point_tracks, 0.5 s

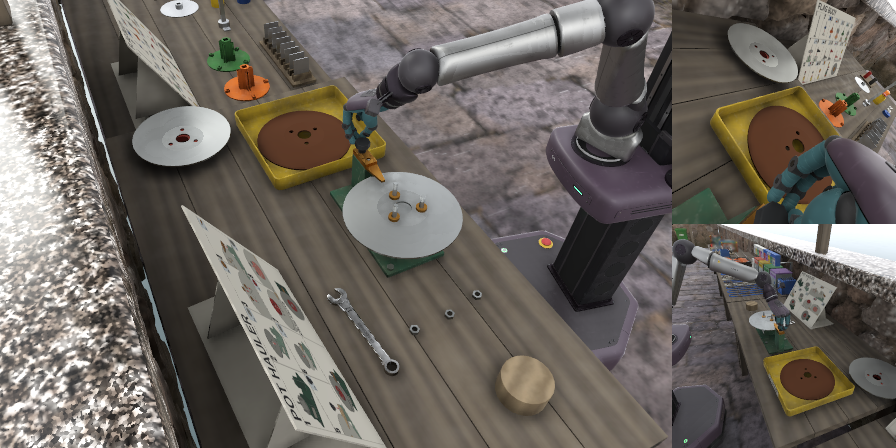R 51 -185 1190, -2 67 74, -78 -47 41, 0, tips -1 49 117, 24 58 126, 6 58 125, -10 41 61, -22 40 55. Base. Camera 1674, 1 -68 -73
0: (361.3, 91.2, 1.101)
1: (362.1, 139.9, 1.186)
2: (354.8, 136.2, 1.194)
3: (-0.001, 0.049, 0.117)
4: (0.024, 0.058, 0.126)
5: (0.006, 0.058, 0.125)
6: (-0.010, 0.041, 0.061)
7: (-0.022, 0.040, 0.055)
base: (0.000, 0.000, 0.000)

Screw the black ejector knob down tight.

0: (361.4, 87.8, 1.096)
1: (370.3, 141.3, 1.171)
2: (346.9, 129.9, 1.197)
3: (0.010, 0.017, 0.124)
4: (0.024, 0.077, 0.126)
5: (0.006, 0.077, 0.126)
6: (-0.010, 0.041, 0.065)
7: (-0.021, 0.039, 0.059)
base: (0.000, 0.000, 0.002)
